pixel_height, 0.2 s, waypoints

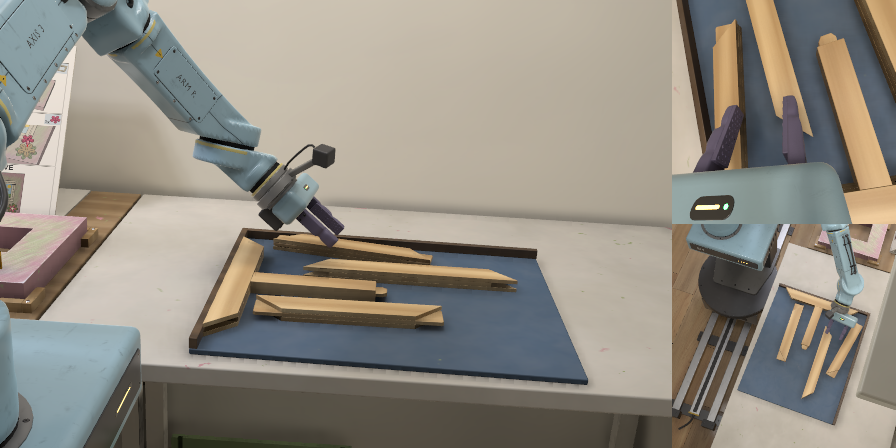R 13 418 1124, 76 63 -13, -17 0 -99, 44. Camera 483, 2 33 94, 100 -5 0

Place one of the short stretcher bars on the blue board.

R338228063500505500501
